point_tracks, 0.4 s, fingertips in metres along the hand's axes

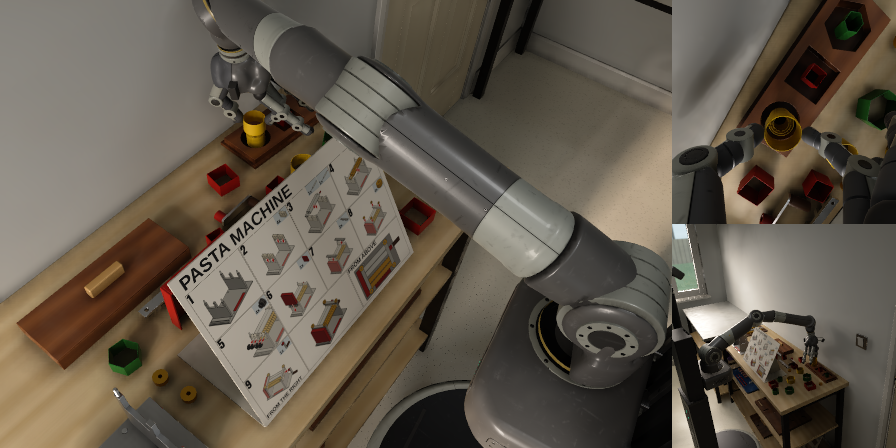R -168 -221 1206, 5 49 87, 99 9 -11, 43, tips 0 -35 175, 30 116 164, 0 31 178, -30 117 164. Base. Camera 915, 5 -61 -79
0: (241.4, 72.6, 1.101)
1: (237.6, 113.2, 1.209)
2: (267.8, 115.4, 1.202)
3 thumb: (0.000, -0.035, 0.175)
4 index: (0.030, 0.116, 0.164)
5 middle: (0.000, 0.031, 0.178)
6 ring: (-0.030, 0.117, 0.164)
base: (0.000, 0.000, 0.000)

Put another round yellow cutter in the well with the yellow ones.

0: (241.8, 76.3, 1.108)
1: (241.4, 116.6, 1.216)
2: (264.5, 118.3, 1.210)
3 thumb: (0.000, -0.034, 0.176)
4 index: (0.030, 0.116, 0.163)
5 middle: (0.000, 0.028, 0.177)
6 ring: (-0.030, 0.120, 0.161)
base: (0.000, 0.000, -0.001)
